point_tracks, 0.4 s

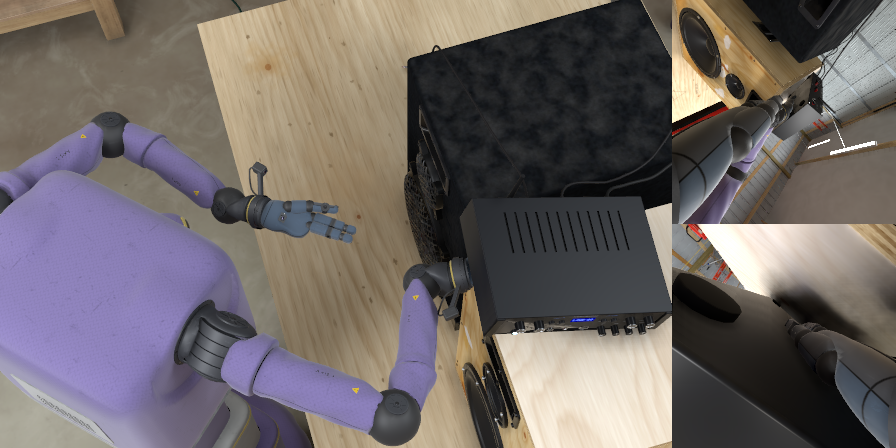R 341 69 1897, 59 -40 -70, 80 17 57, 27, tips 50 88 64, 26 130 84, 7 130 84. L -33 -28 1982, 52 -16 -84, -77 -51 -38, 27, tips 51 -88 64, 26 -131 84, 7 -131 84. Camera 3275, -6 -44 -90
0: (482.5, 287.0, 1.981)
1: (520.1, 260.4, 1.883)
2: (538.6, 264.4, 1.910)
3: (0.050, 0.088, 0.064)
4: (0.026, 0.130, 0.084)
5: (0.007, 0.130, 0.084)
10: (285.1, 218.5, 2.082)
11: (306.9, 201.0, 1.973)
12: (326.8, 214.2, 1.991)
13: (0.051, -0.088, 0.064)
14: (0.026, -0.131, 0.084)
15: (0.007, -0.131, 0.084)

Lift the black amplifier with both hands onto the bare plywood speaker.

0: (508.5, 303.3, 1.955)
1: (547.7, 273.0, 1.864)
2: (560.1, 273.9, 1.882)
3: (0.050, 0.087, 0.066)
4: (0.026, 0.121, 0.093)
5: (0.007, 0.121, 0.093)
10: (284.3, 218.5, 2.082)
11: (306.1, 201.0, 1.973)
12: (325.9, 214.2, 1.991)
14: (0.026, -0.130, 0.083)
15: (0.007, -0.130, 0.083)
